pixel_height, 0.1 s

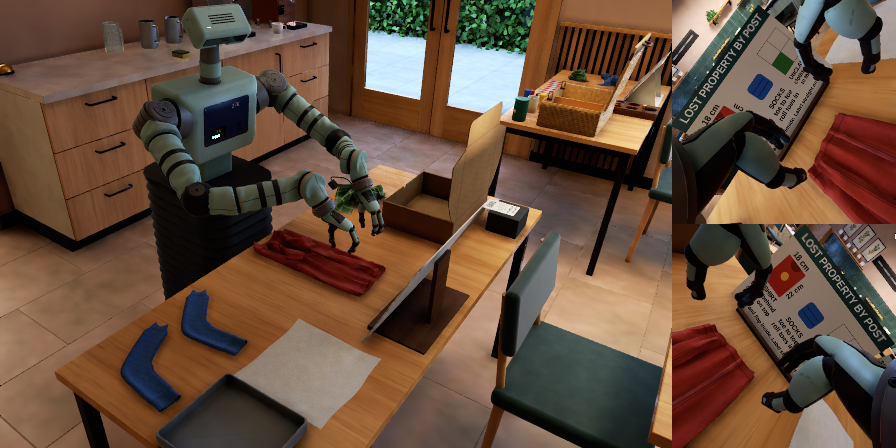R 37 811 1276, 0 100 1, 92 0 -39, 39, tips 12 13 104, 18 66 105, 4 65 105. L 117 812 1381, 0 100 0, -61 0 79, 40, tips 13 -13 104, 18 -65 105, 3 -66 105. Base. Camera 968, 1 50 87, 100 -2 0

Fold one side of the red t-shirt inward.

R341245157500500500499t500500500i500500500m500500500 L368227157500500500501t500500500 B504489527
